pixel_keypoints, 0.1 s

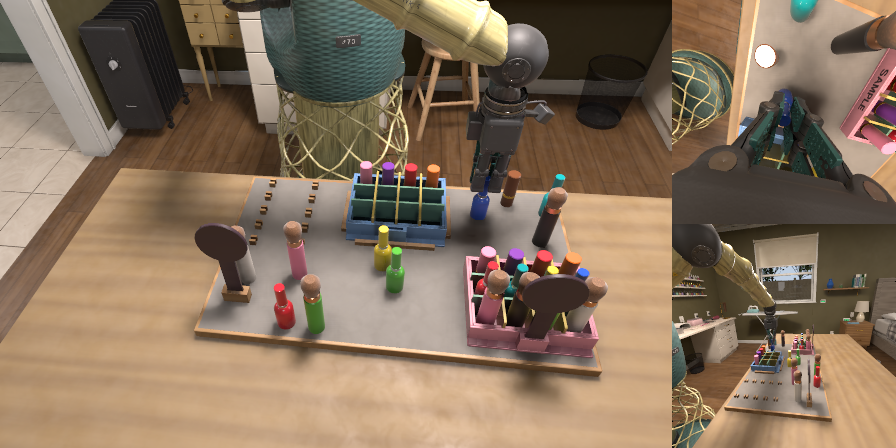R 266 -79 845, 5 69 72, -13 72 -68, 11. Camera 679, -5 -69 -72

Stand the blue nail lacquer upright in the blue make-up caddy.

R660331481646412481648427485
